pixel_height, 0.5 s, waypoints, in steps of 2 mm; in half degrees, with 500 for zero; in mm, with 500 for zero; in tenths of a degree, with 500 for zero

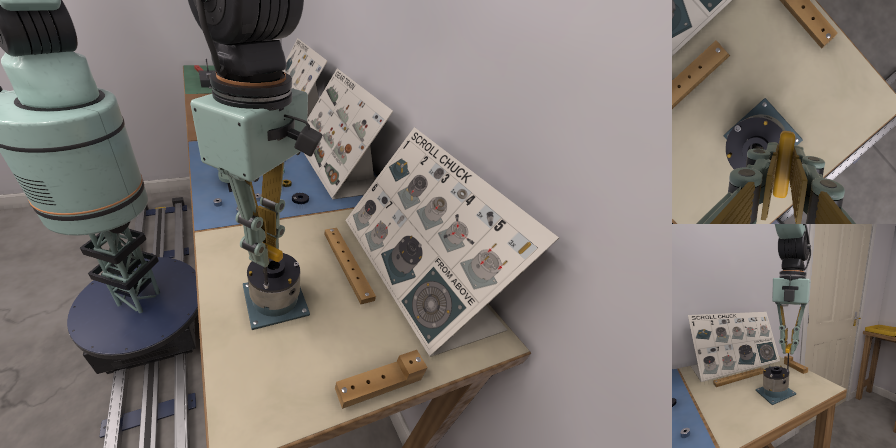R -83 368 389, 1 100 0, -49 0 -87, 14. Base. Camera 1419, 6 62 78, 100 -9 0

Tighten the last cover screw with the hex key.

R263243529500460501496 B500500500
